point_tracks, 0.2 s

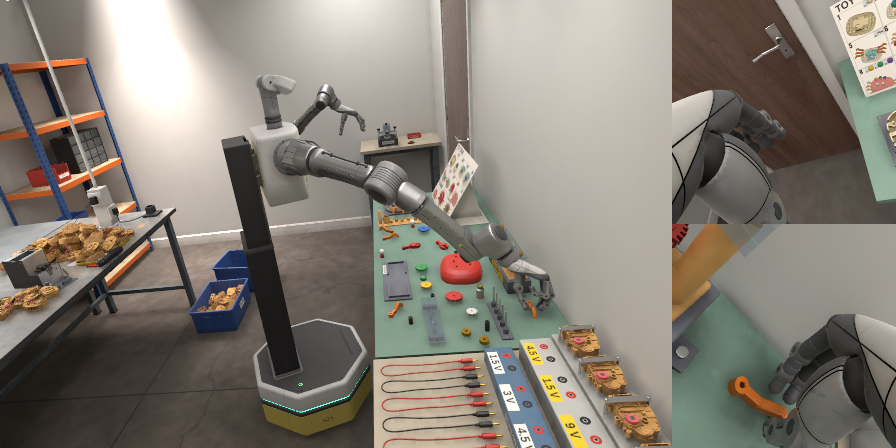R 576 236 1251, 9 99 9, 98 -8 -19, 21, tips 15 31 134, 26 69 136, 7 68 136, -11 44 71. L 84 -485 2238, 14 91 38, -95 23 -20, 104, tips 9 10 133, 25 -112 135, 7 -113 135, -11 -113 131. Base. Camera 807, -15 -91 -38
0: (530.2, 263.4, 1.241)
1: (524.9, 304.2, 1.255)
2: (540.0, 303.6, 1.247)
3: (0.015, 0.031, 0.134)
4: (0.026, 0.069, 0.136)
5: (0.007, 0.068, 0.136)
6: (-0.011, 0.044, 0.071)
10: (348.1, 106.7, 2.192)
11: (339.8, 132.4, 2.226)
12: (362.2, 127.8, 2.251)
13: (0.009, 0.010, 0.133)
14: (0.025, -0.112, 0.135)
15: (0.007, -0.113, 0.135)
16: (-0.011, -0.113, 0.131)
base: (0.000, 0.000, 0.000)

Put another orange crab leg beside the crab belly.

0: (530.4, 265.7, 1.243)
1: (526.7, 306.3, 1.256)
2: (538.6, 305.9, 1.250)
3: (0.016, 0.035, 0.134)
4: (0.026, 0.063, 0.136)
5: (0.007, 0.062, 0.136)
10: (348.1, 106.7, 2.192)
11: (339.8, 132.3, 2.225)
12: (362.2, 127.9, 2.250)
